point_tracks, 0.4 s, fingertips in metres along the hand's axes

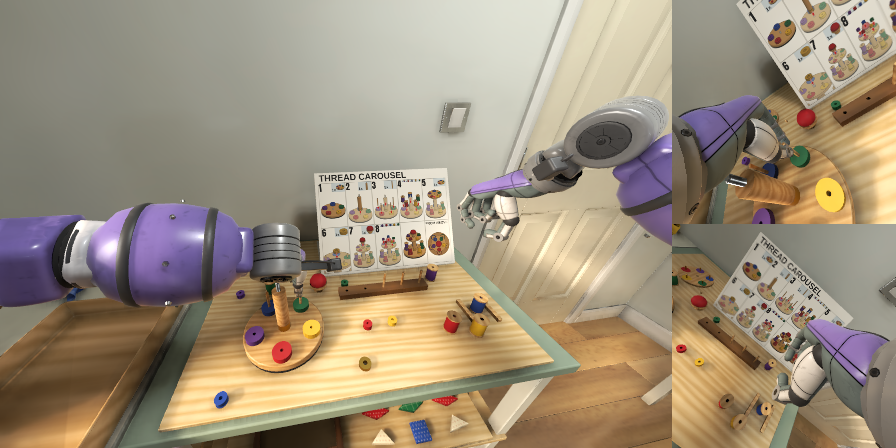R 279 19 439, 0 88 48, -31 -45 84, 12, tips 17 28 106, 18 66 108, 6 43 74, -10 40 66. L -83 145 503, 0 84 55, 15 54 -83, 0, tips 15 -39 125, 16 -56 126, 6 -44 70, -10 -40 63. Base. Head -8 29. Camera 459, 0 -88 -48
0: (498.4, 172.2, 0.382)
1: (484.4, 236.7, 0.426)
2: (470.5, 228.7, 0.453)
3 thumb: (0.017, 0.028, 0.106)
4 index: (0.018, 0.066, 0.108)
5 middle: (0.006, 0.043, 0.074)
6 ring: (-0.010, 0.040, 0.066)
10: (292.3, 245.9, 0.437)
11: (297.9, 291.2, 0.495)
12: (297.8, 284.2, 0.511)
13 thumb: (0.015, -0.039, 0.125)
14 index: (0.016, -0.056, 0.126)
15 middle: (0.006, -0.044, 0.070)
16 ring: (-0.010, -0.040, 0.063)
base: (0.000, 0.000, 0.000)
head: (-0.148, 0.500)

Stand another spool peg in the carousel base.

0: (498.4, 172.2, 0.382)
1: (484.5, 236.7, 0.426)
2: (470.5, 228.7, 0.453)
3 thumb: (0.017, 0.027, 0.106)
4 index: (0.017, 0.066, 0.108)
10: (292.5, 247.8, 0.440)
11: (298.1, 292.6, 0.497)
12: (298.0, 285.7, 0.513)
13 thumb: (0.015, -0.041, 0.124)
14 index: (0.016, -0.054, 0.126)
15 middle: (0.006, -0.044, 0.071)
